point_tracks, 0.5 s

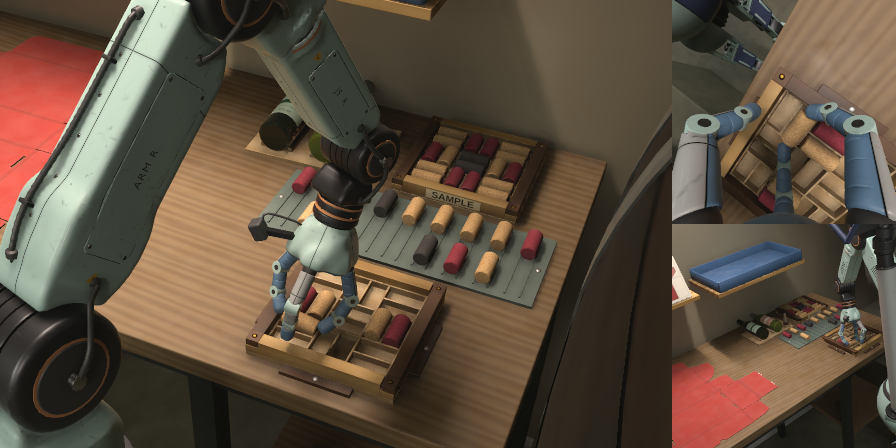R -49 124 1233, -31 87 37, 29 -29 91, 58, tips 0 -38 146, 31 19 147, -32 19 146. Base. Camera 915, 3 -78 -62
0: (325.9, 238.4, 1.188)
1: (287.6, 329.2, 1.197)
2: (307.2, 306.7, 1.269)
3: (0.000, -0.038, 0.146)
4: (0.031, 0.019, 0.147)
5: (-0.032, 0.019, 0.146)
base: (0.000, 0.000, 0.000)

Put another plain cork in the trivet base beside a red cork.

0: (325.8, 238.8, 1.188)
1: (286.3, 331.1, 1.194)
2: (308.3, 305.6, 1.274)
3: (0.000, -0.042, 0.146)
4: (0.036, 0.021, 0.146)
5: (-0.036, 0.022, 0.146)
